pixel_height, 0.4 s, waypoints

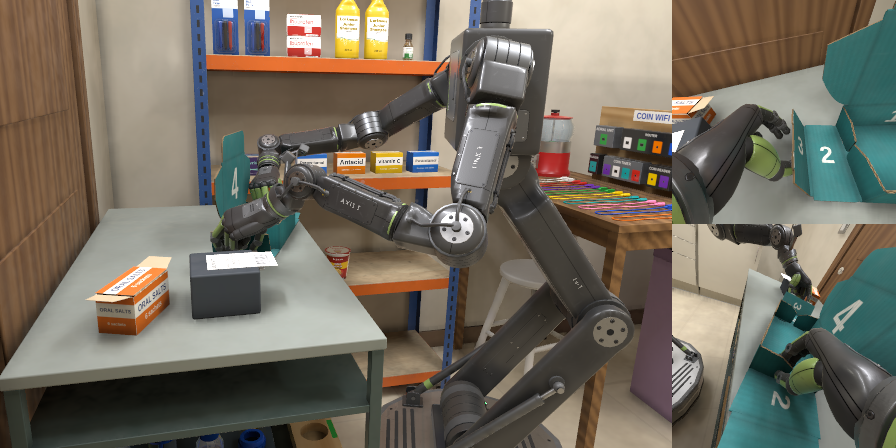R -151 340 1368, 19 94 -29, -16 -26 -95, 0, tips 15 39 124, 24 53 125, 6 52 126, -10 42 55, -22 42 50. L -193 330 1052, -20 85 48, 97 8 25, 42, tips 17 -18 125, 24 -75 125, 6 -75 125, -10 -40 66, -21 -39 60. Base. Camera 372, 0 26 97, 100 -2 0

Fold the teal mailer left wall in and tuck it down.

R278220013502500493500t501510497i498494498m500494496r500500502l501499501 L240250027501497505499t498499499m500501500r500500500l499500500
